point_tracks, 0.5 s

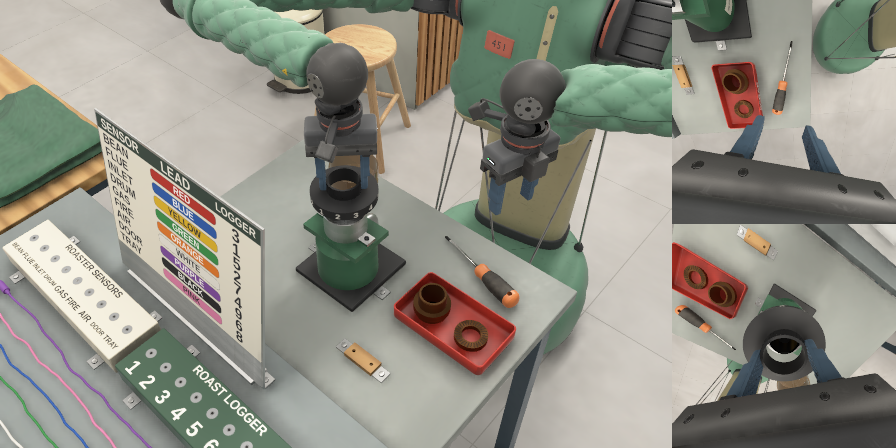R 13 -72 1108, 5 69 73, -100 3 4, 57. L 283 -41 1077, 5 68 73, 87 -38 30, 54. Camera 989, -5 -69 -72
0: (339.2, 122.2, 1.021)
1: (365.8, 178.8, 1.107)
2: (319.3, 180.4, 1.110)
10: (521.7, 139.9, 0.990)
11: (528.4, 189.0, 1.088)
12: (492.1, 206.1, 1.066)

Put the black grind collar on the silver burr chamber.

0: (339.5, 129.4, 1.032)
1: (363.3, 185.0, 1.117)
2: (323.1, 186.5, 1.120)
10: (521.6, 139.5, 0.990)
11: (528.3, 188.7, 1.088)
12: (492.0, 205.8, 1.066)
